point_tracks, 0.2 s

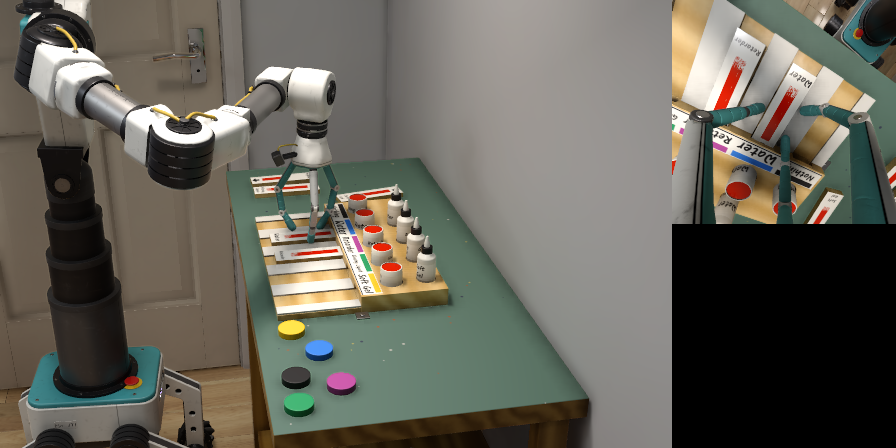R -57 11 1871, -5 90 42, -17 -42 89, 56, tips 0 -38 199, 27 18 198, -26 18 198. Base. Camera 842, -1 -90 -43
0: (309.2, 173.1, 1.820)
1: (309.7, 236.5, 1.837)
2: (304.2, 220.4, 1.904)
3: (0.000, -0.038, 0.199)
4: (0.027, 0.018, 0.198)
5: (-0.026, 0.018, 0.198)
base: (0.000, 0.000, 0.000)

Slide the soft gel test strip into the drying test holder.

0: (308.4, 159.0, 1.829)
1: (310.5, 224.1, 1.838)
2: (302.9, 205.0, 1.921)
3: (0.000, -0.044, 0.199)
4: (0.037, 0.022, 0.199)
5: (-0.037, 0.022, 0.199)
